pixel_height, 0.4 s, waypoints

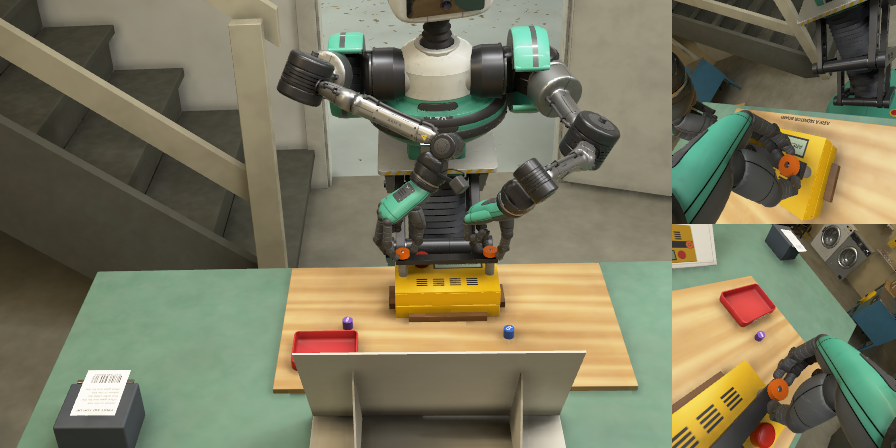R 67 1019 1540, 2 100 0, -96 2 -29, 25, tips 15 23 124, 24 64 126, 6 64 125, -10 40 66, -21 39 60. L 236 1020 1532, -1 100 0, 69 1 -73, 24, tips 15 -24 125, 24 -63 126, 6 -64 125, -10 -40 66, -21 -39 60. Base. Camera 1151, -3 53 85, 100 6 0

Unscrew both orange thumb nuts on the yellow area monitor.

R401249131500491500478t503538485i498482493m499483492r500500497l500500497 L489247131500491500479t503470490i498514495m500512495r500500497l500500497 B500500500
